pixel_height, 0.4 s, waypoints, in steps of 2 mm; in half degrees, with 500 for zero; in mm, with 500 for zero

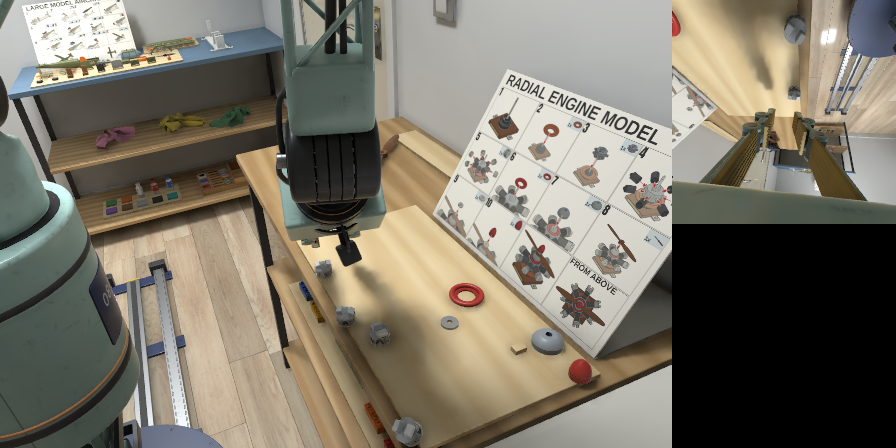R -50 453 692, -8 71 70, -99 1 -13, 36. Camera 1353, -5 53 84, 100 9 0

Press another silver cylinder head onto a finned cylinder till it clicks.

R321248438500499501500
